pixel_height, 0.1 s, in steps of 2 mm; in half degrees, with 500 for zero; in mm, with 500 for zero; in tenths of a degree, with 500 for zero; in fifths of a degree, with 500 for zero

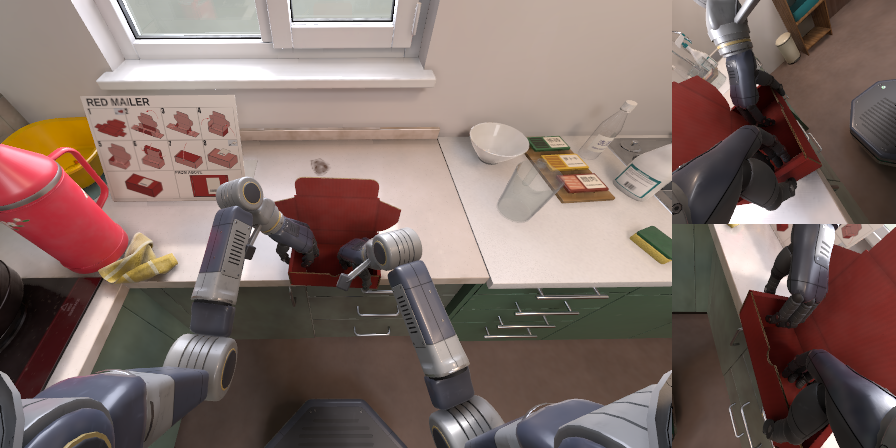R 49 646 342, 11 99 -8, -60 13 79, 63, tips 16 6 124, 18 85 125, 4 85 125, -12 81 121, -27 83 110. L -101 627 371, -13 99 0, -99 -13 2, 22, tips 15 -30 123, 21 -67 125, 4 -68 125, -12 -66 122, -27 -67 109. Base. Head 0 52. Camera 1467, 0 79 62, 100 0 0

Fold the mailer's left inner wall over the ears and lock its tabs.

R355277406496499497499t498502500i502502501m500500500l500500500 L294261419500500504482t500492498i500505499m500504499r500503499l500502500 B500500500
